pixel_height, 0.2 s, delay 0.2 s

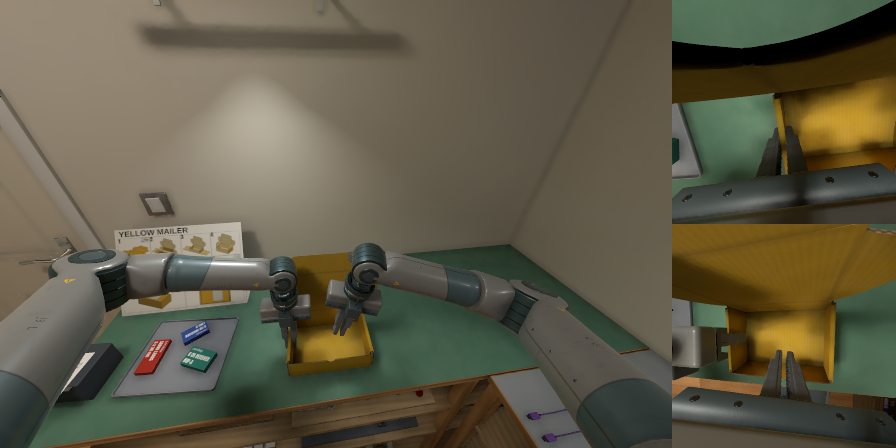R 10 572 381, -23 97 6, 97 24 -4, 8. L -134 648 390, -1 100 -6, 99 1 12, 9. Base. Camera 685, 0 52 86, 100 0 0

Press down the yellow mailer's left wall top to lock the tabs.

R293344106508528558492 L290343027499499502496 B500500500
